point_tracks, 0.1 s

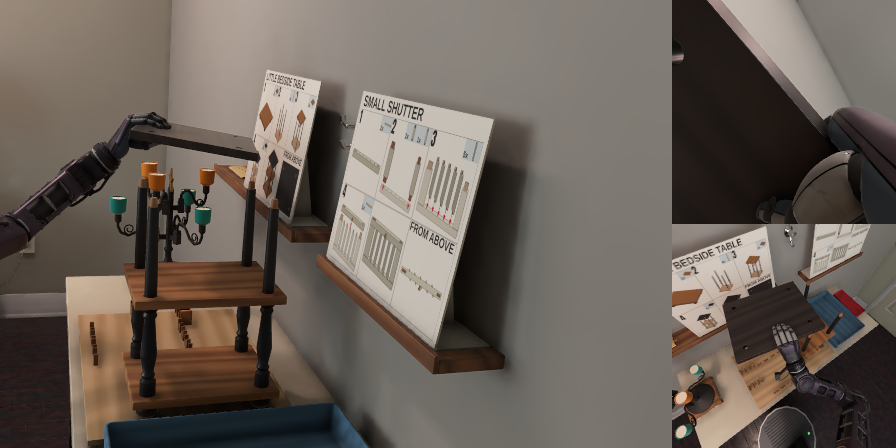R -357 -194 1554, 99 0 13, 1 -100 -8, 10, tips 12 25 104, 18 49 105, 4 48 105, -10 46 102, -22 46 92. Base. Camera 707, 9 -97 -23
0: (105.4, 129.7, 1.538)
1: (164.7, 137.6, 1.555)
2: (164.5, 123.0, 1.552)
3: (0.012, 0.025, 0.104)
4: (0.018, 0.049, 0.105)
5: (0.004, 0.048, 0.105)
6: (-0.010, 0.046, 0.102)
7: (-0.022, 0.046, 0.092)
base: (0.000, 0.000, 0.000)

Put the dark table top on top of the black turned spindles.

0: (107.7, 129.4, 1.541)
1: (164.9, 134.8, 1.536)
2: (164.8, 125.1, 1.534)
3: (0.012, 0.067, 0.079)
4: (0.016, 0.026, 0.093)
5: (0.004, 0.038, 0.100)
6: (-0.010, 0.039, 0.099)
7: (-0.020, 0.042, 0.091)
